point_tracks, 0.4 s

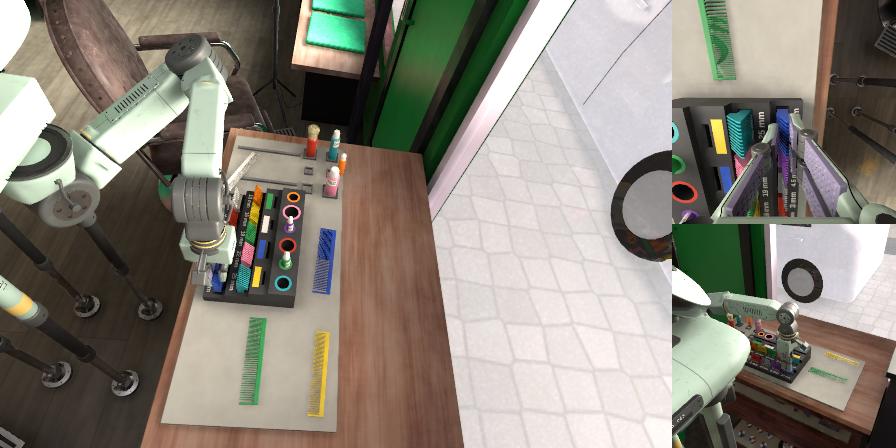R -244 102 762, -15 56 81, -99 -11 -11, 11. Base. Camera 798, 16 -56 -81
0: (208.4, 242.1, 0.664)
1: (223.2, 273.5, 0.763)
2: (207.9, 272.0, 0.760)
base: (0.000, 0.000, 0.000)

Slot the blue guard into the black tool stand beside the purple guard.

0: (209.9, 244.5, 0.670)
1: (223.0, 275.1, 0.769)
2: (209.4, 273.7, 0.766)
